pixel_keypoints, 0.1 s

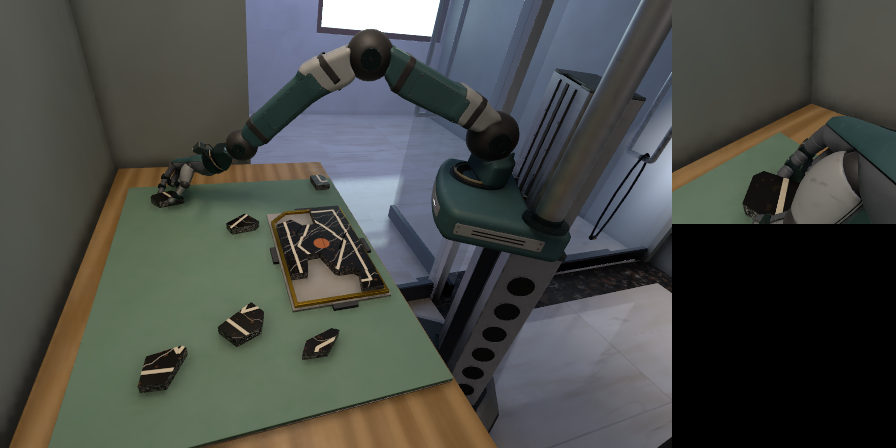R -429 -75 888, -55 83 -4, -72 -45 53, 26, tips 15 17 124, 15 72 125, 7 44 63. Base. Camera 515, 11 -82 -56

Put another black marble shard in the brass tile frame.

R362401510334458504329450496t501509499i501489498m500500500 B500500500
